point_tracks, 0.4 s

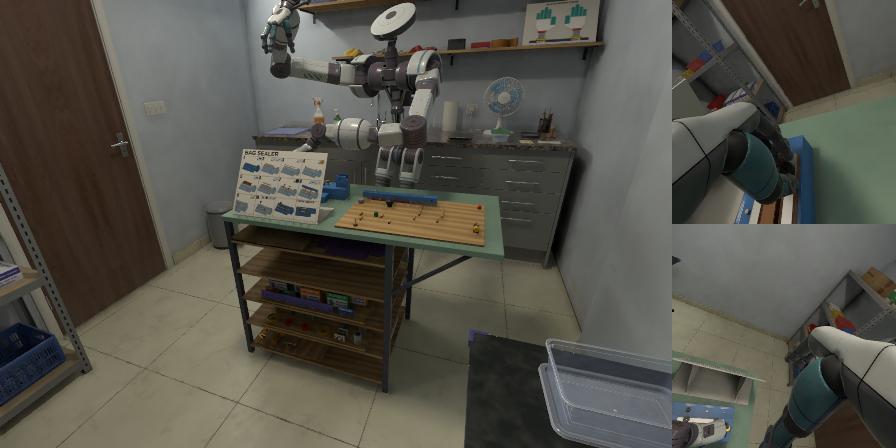R -247 -787 1526, 4 91 41, -62 34 -70, 119, tips 21 -14 152, 30 130 154, 6 130 155. L -199 -254 1750, -5 91 40, 100 1 10, 22, tips 24 -37 154, 34 -78 155, 9 -78 154. Base. Camera 1395, -4 -91 -41
0: (277.2, 17.1, 1.477)
1: (291.2, 48.4, 1.575)
2: (268.3, 47.7, 1.477)
3: (0.021, -0.014, 0.152)
4: (0.030, 0.130, 0.154)
5: (0.006, 0.130, 0.155)
10: (296.6, 150.5, 1.702)
11: (300.5, 173.9, 1.752)
12: (292.4, 173.7, 1.748)
13: (0.024, -0.037, 0.154)
14: (0.034, -0.078, 0.155)
15: (0.009, -0.078, 0.154)
base: (0.000, 0.000, 0.000)

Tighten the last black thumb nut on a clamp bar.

0: (277.1, 17.2, 1.477)
1: (291.1, 48.4, 1.575)
2: (268.2, 47.8, 1.478)
10: (296.0, 150.4, 1.712)
11: (299.8, 173.3, 1.768)
12: (293.0, 174.5, 1.737)
13: (0.022, -0.035, 0.153)
14: (0.034, -0.080, 0.155)
15: (0.009, -0.082, 0.154)
